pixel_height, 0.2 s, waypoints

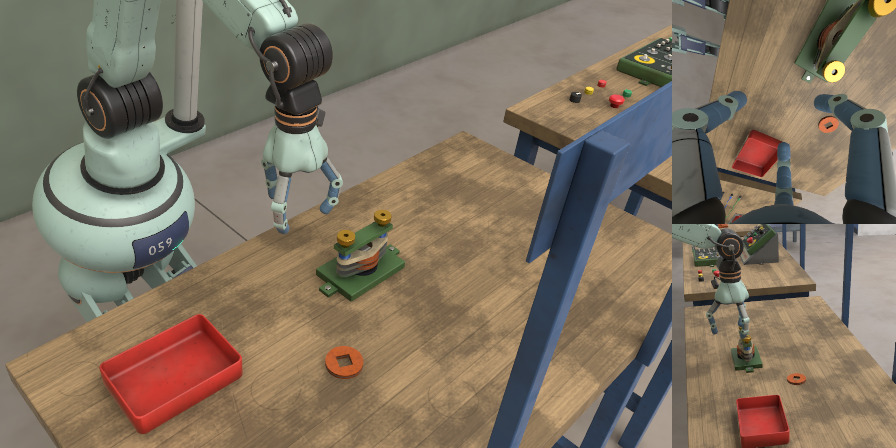R -35 620 834, 0 100 0, 65 0 -76, 83, tips 0 -55 147, 40 23 147, -40 23 147. Base. Camera 791, 3 61 79, 100 -5 0

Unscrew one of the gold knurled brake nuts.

R320200171500590500468t500516500i486492500m514492500 B500500500
